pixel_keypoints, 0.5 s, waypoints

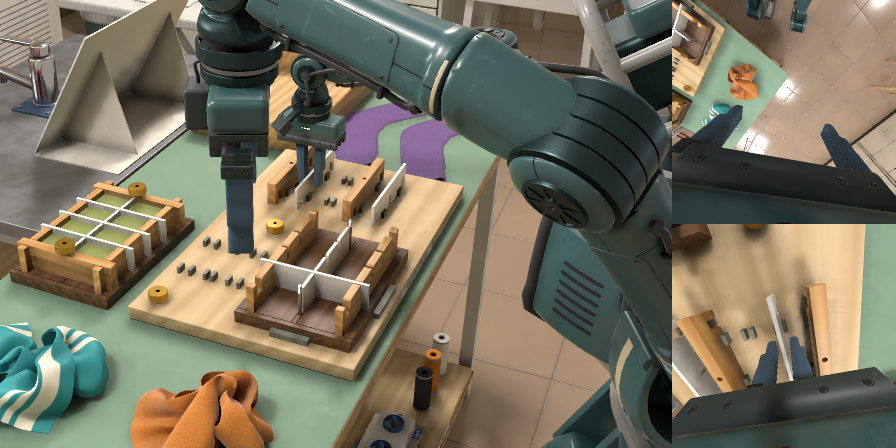R -45 -84 1692, -3 85 52, -93 -22 31, 18. L -82 -19 836, -3 85 52, 5 52 -85, 110. Base. Camera 867, 3 -85 -52

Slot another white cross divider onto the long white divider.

R475337500480431501469427498 B500500500
